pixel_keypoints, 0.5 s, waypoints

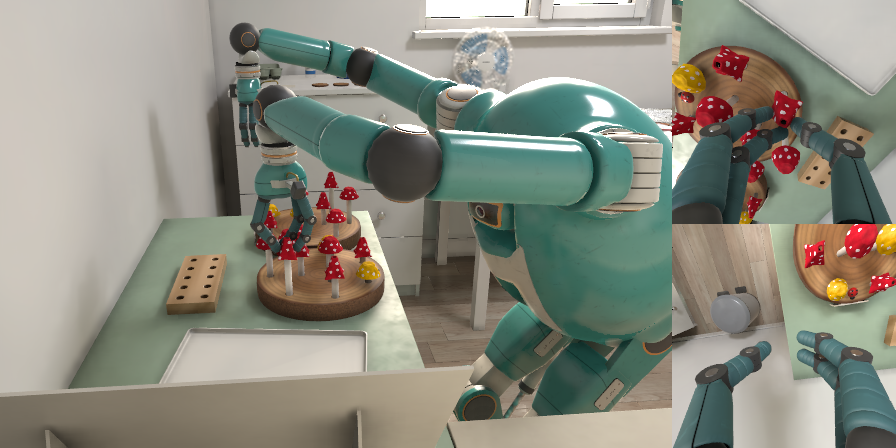R -205 -211 1418, 2 93 37, -3 37 -93, 28, tips 0 -23 146, 12 22 146, -12 22 146. L -90 33 1003, 2 93 36, -91 17 -39, 9, tips 0 16 145, 12 -19 147, -12 -2 145. Base. Camera 528, -1 -93 -37

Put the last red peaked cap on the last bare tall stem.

R413298500418368502415375498t500499500i500500500m500500501 L444436503443535505453532501t500496498i500504498m500500500 B500500500
